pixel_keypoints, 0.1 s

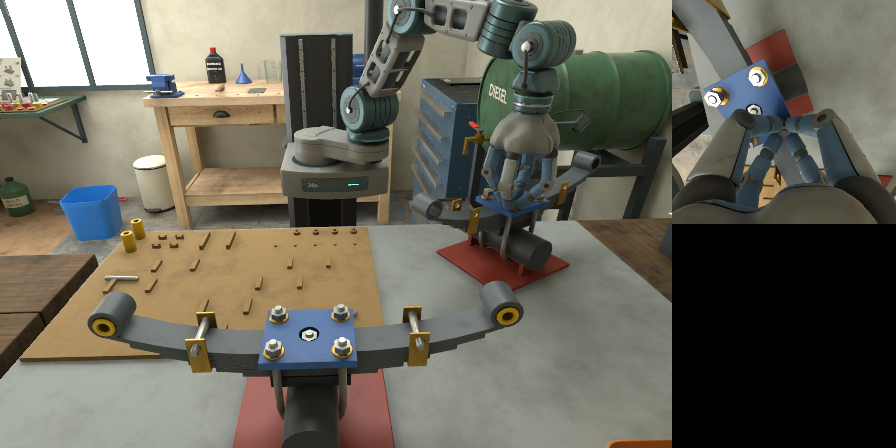R 328 -48 766, 2 88 47, -65 37 -67, 13, tips 0 -16 157, 16 0 156, 0 16 156, -16 0 156. Base. Camera 487, -2 -89 -46

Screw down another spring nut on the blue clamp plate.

R687364500679457490670460510t500509495i488500493m500488493r512500493 B500500500
